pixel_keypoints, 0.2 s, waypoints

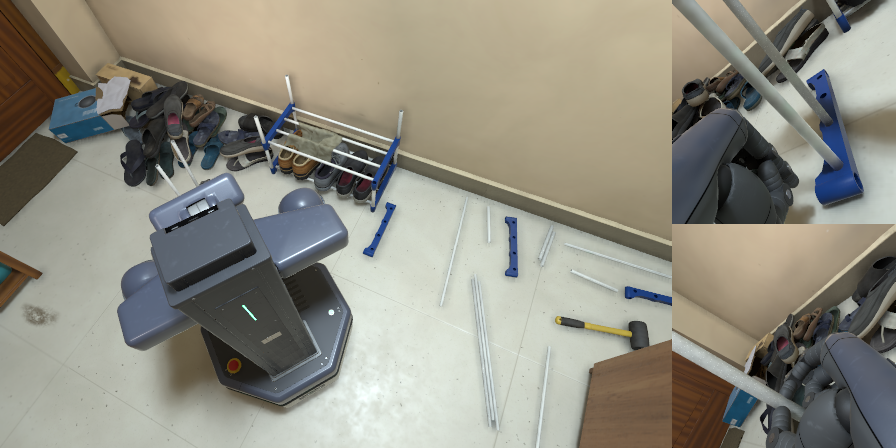R -562 -148 1584, -96 -25 15, 29 -81 51, 1, tips 17 34 107, 19 54 108, 6 45 63, -10 43 56, -22 42 51. L -620 54 1737, 11 16 98, -17 98 -14, 0, tips 21 -44 80, 18 -48 124, 6 -43 74, -10 -41 66, -22 -38 60. Base. Camera 1586, -5 -48 -88

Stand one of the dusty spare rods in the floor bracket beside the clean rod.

R386458497359448499360445496t501515492i505479482m500499501r500499501l500500500 L347511500t500500500i499500500m500500501r500500500l501500501 B500500500
